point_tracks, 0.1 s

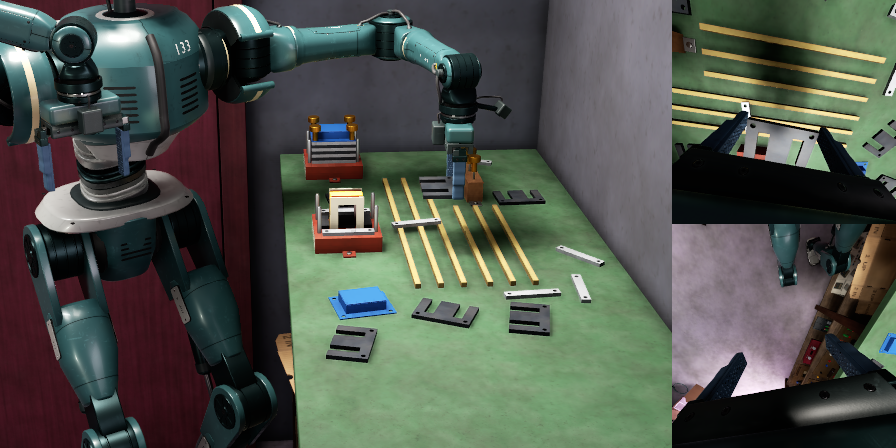R -381 -76 1632, 0 92 39, 82 -22 53, 110. L 219 -77 1957, 0 92 40, 0 40 -92, 96. Base. Camera 1623, 0 -92 -39
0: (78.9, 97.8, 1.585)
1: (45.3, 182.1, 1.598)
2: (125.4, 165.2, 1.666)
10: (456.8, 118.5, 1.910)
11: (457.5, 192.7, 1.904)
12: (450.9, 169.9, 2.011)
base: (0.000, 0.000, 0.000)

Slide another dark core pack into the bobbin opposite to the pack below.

0: (78.9, 97.6, 1.585)
1: (45.3, 181.9, 1.598)
2: (125.4, 165.0, 1.666)
10: (431.4, 122.3, 1.889)
11: (420.4, 195.1, 1.893)
12: (436.9, 176.0, 1.980)
